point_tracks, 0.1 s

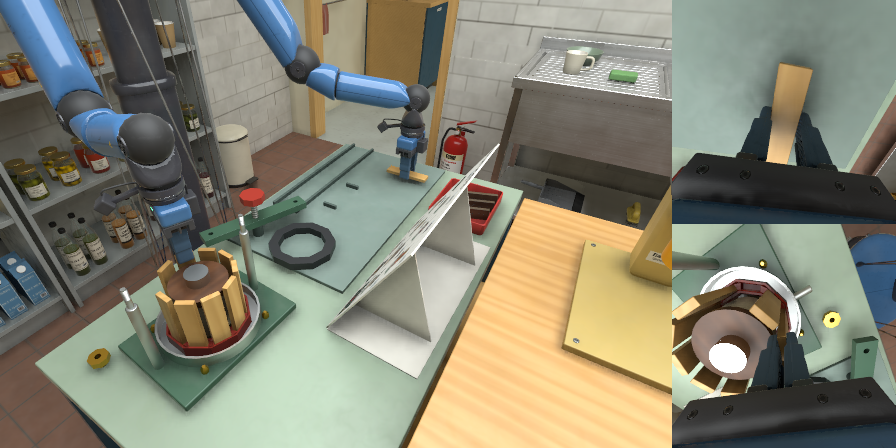R -280 52 715, 1 80 60, -58 -48 66, 9. L 217 -159 1187, 1 80 60, 54 -51 67, 31. Base. Camera 1420, -1 -80 -60
0: (164.6, 196.3, 0.644)
1: (184.6, 255.8, 0.706)
2: (179.5, 247.4, 0.725)
10: (410.7, 133.8, 1.114)
11: (409.9, 167.3, 1.203)
12: (402.9, 174.3, 1.170)
base: (0.000, 0.000, 0.000)

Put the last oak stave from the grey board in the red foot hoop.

0: (165.2, 198.5, 0.646)
1: (186.1, 259.2, 0.705)
2: (179.2, 247.6, 0.731)
10: (408.4, 127.2, 1.087)
11: (404.1, 163.4, 1.171)
12: (399.9, 168.6, 1.141)
